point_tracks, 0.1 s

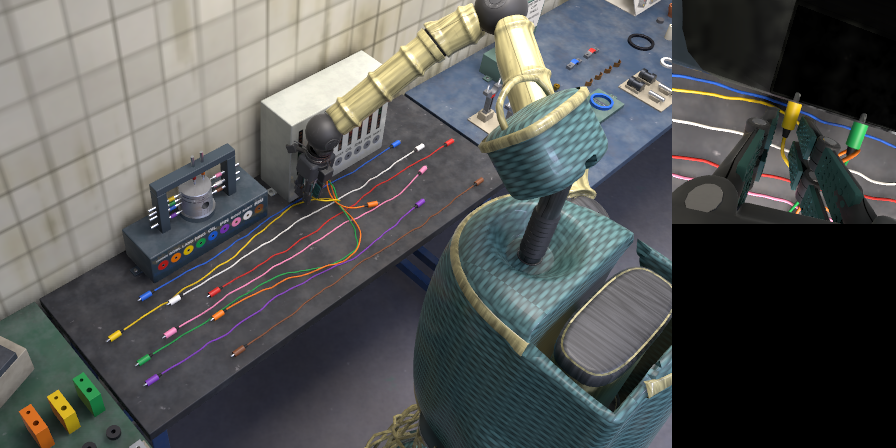R -72 -86 1997, -18 56 81, 72 -48 50, 23. Base. Camera 2312, 7 -67 -74
0: (314.9, 160.8, 1.900)
1: (301.1, 193.6, 1.986)
2: (313.4, 186.0, 2.007)
base: (0.000, 0.000, 0.000)

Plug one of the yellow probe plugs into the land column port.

0: (315.5, 161.0, 1.899)
1: (301.4, 193.5, 1.985)
2: (313.6, 185.9, 2.007)
